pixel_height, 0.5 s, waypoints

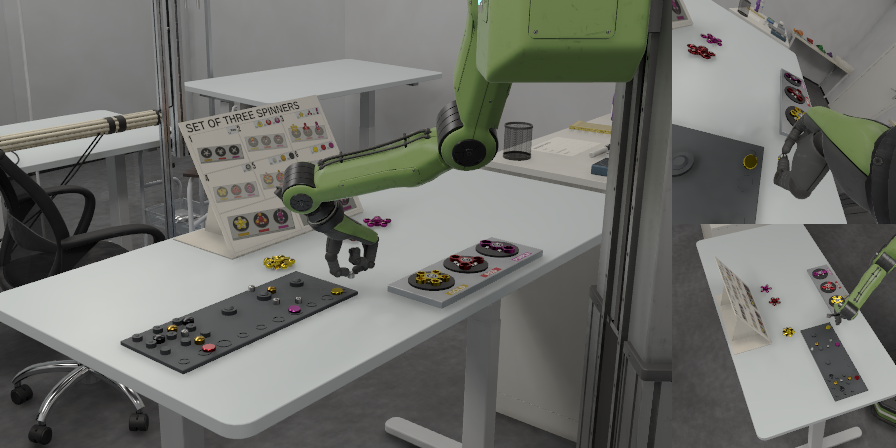R 28 616 1553, 1 100 6, 86 -4 50, 2, tips 17 34 106, 19 57 108, 6 44 65, -10 42 57. Camera 668, 0 32 95, 100 0 0

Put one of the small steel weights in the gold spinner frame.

R419266054502444500498t501510495i501491495m500500499r500500500
